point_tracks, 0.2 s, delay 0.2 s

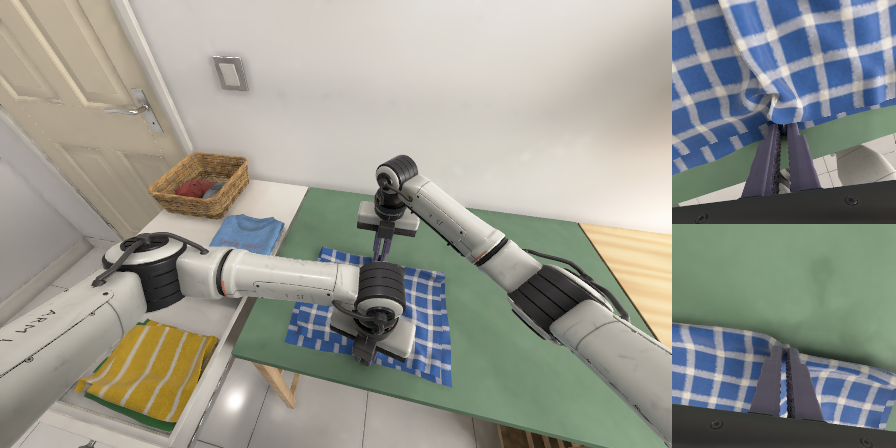R 116 86 650, 1 69 72, 98 15 -15, 7. L 58 271 503, 0 71 70, 91 29 -29, 10. Base. Head 0 45. Camera 1341, 0 -71 -71
0: (385.1, 224.2, 0.563)
1: (373.6, 254.5, 0.652)
2: (383.8, 256.2, 0.648)
10: (369.0, 331.7, 0.418)
11: (370.2, 358.4, 0.498)
12: (356.4, 351.9, 0.507)
base: (0.000, 0.000, 0.000)
head: (0.001, 0.787)

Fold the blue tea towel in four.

0: (385.1, 224.1, 0.564)
1: (374.1, 254.5, 0.652)
2: (383.4, 256.1, 0.648)
10: (368.9, 333.0, 0.420)
11: (369.1, 359.1, 0.500)
12: (356.5, 353.2, 0.508)
head: (0.001, 0.786)
